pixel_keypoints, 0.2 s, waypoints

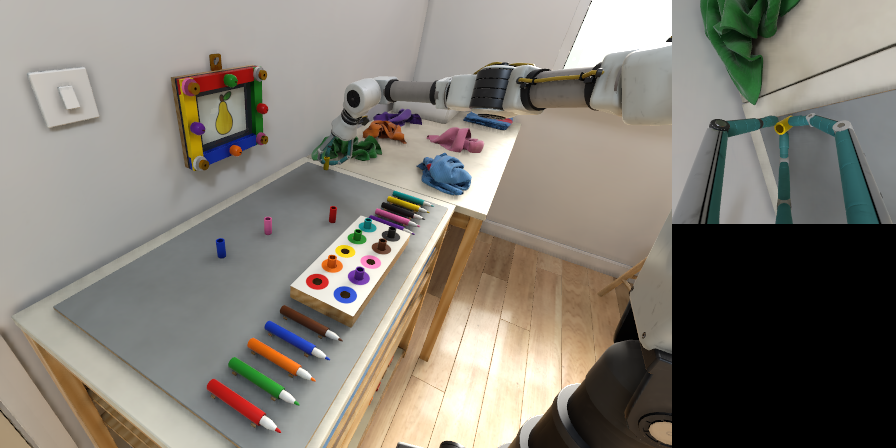R -30 -220 1194, -35 46 81, 8 88 -47, 18, tips 0 -17 199, 12 7 198, -13 8 198. Base. Camera 529, 9 -83 -56

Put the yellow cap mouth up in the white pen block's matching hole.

R503370502490401499491408505t500506498i492496497m509495497 B500500500
